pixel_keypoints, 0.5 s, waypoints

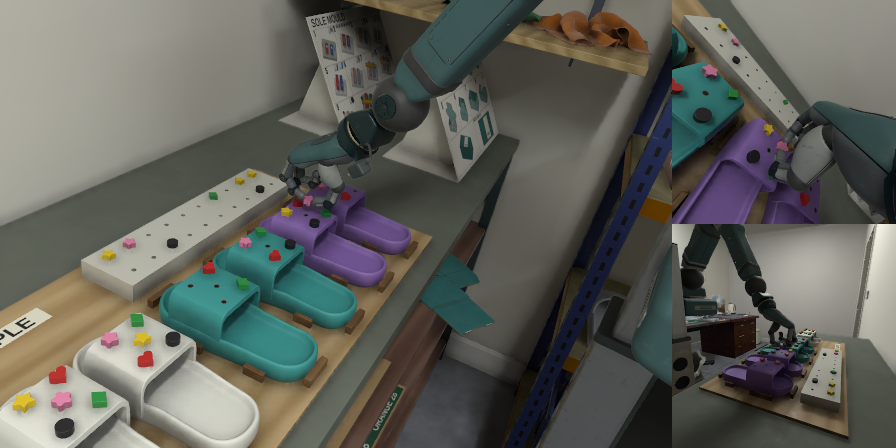R -43 -33 896, -11 78 62, -86 -38 33, 5, tips 18 32 107, 18 60 108, 6 44 67. Base. Camera 518, 16 -85 -50

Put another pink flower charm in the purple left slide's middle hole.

R476380504476481504466474503t499502499i501497498m500500500 B500500500
